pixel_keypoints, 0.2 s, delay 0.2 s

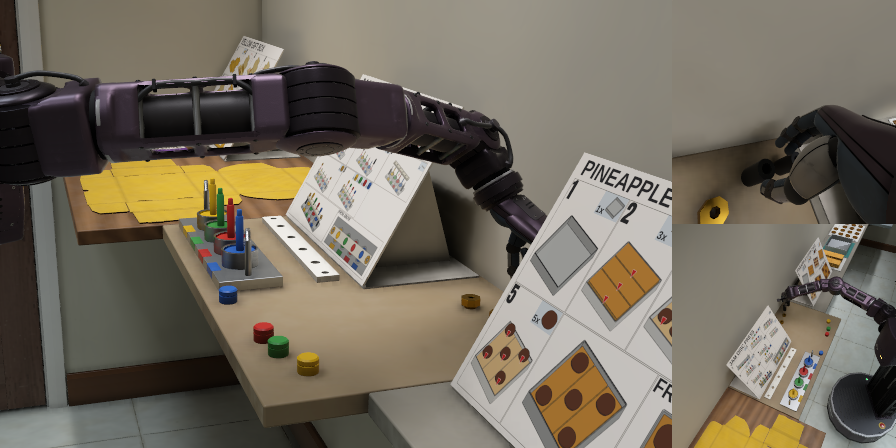R 257 76 1186, -1 96 27, 85 15 -50, 37, tips 12 15 105, 20 64 105, 5 64 105, -9 34 55, -18 33 50. Base. Camera 463, 1 -96 -27

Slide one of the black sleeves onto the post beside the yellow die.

R703486506678613505716625507t500500499i500500500m500500500r500500499l500500500 B500500500
